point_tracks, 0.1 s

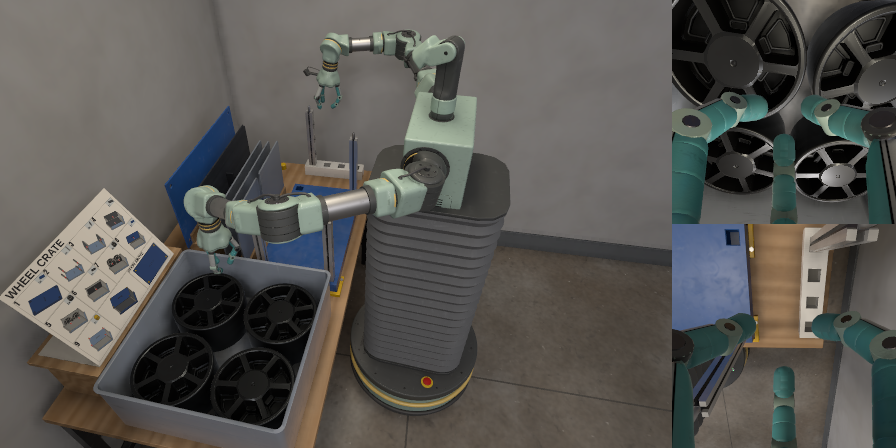R -44 -498 1780, -13 71 69, 65 -46 60, 47, tips 0 -32 147, 27 16 147, -27 16 147. L -338 116 1277, 2 73 68, 90 -31 30, 29, tips 0 23 146, 20 -11 147, -20 -11 147. Base. Camera 1892, -3 -73 -68
0: (327.8, 74.8, 1.697)
1: (318.8, 104.8, 1.760)
2: (329.7, 100.0, 1.800)
3: (0.000, -0.032, 0.147)
4: (0.027, 0.016, 0.147)
5: (-0.027, 0.016, 0.147)
10: (212.0, 233.0, 1.195)
11: (228.9, 259.3, 1.284)
12: (212.6, 264.9, 1.269)
13: (0.000, 0.023, 0.146)
14: (0.020, -0.011, 0.147)
15: (-0.020, -0.011, 0.147)
base: (0.000, 0.000, 0.000)

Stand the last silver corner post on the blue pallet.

0: (317.9, 70.0, 1.737)
1: (309.2, 99.4, 1.800)
2: (320.2, 94.8, 1.841)
5: (-0.027, 0.016, 0.146)
10: (211.9, 233.0, 1.195)
11: (229.0, 259.3, 1.284)
12: (212.4, 265.0, 1.269)
14: (0.020, -0.012, 0.146)
15: (-0.020, -0.012, 0.146)
